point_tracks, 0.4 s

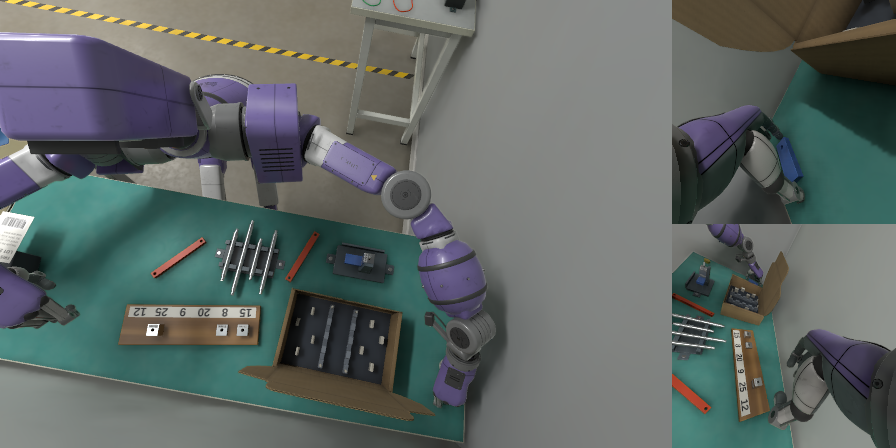R -465 127 516, -6 33 94, 77 62 -16, 27, tips 17 18 107, 16 76 108, 6 44 74, -10 40 66. L 263 381 723, 29 46 84, 41 -85 32, 55, tips 14 1 124, 15 -94 125, 6 -43 75, -10 -41 66. Base. Camera 801, 7 -32 -94
0: (-7.7, 289.1, 0.403)
1: (54.6, 288.4, 0.520)
2: (71.6, 306.6, 0.512)
3: (0.017, 0.018, 0.107)
4: (0.016, 0.076, 0.108)
5: (0.006, 0.044, 0.074)
6: (-0.010, 0.040, 0.066)
10: (445.4, 380.8, 0.622)
11: (449.3, 366.0, 0.735)
12: (440.1, 398.1, 0.711)
13: (0.014, 0.001, 0.124)
14: (0.015, -0.094, 0.125)
15: (0.006, -0.043, 0.075)
16: (-0.010, -0.041, 0.066)
base: (0.000, 0.000, 0.000)

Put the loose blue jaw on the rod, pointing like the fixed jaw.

0: (-7.4, 289.4, 0.403)
1: (54.8, 288.6, 0.520)
2: (71.8, 306.8, 0.512)
3: (0.016, 0.018, 0.107)
10: (445.7, 380.8, 0.622)
11: (449.1, 367.7, 0.733)
12: (440.8, 396.5, 0.712)
13: (0.015, -0.004, 0.124)
14: (0.015, -0.088, 0.125)
15: (0.006, -0.044, 0.074)
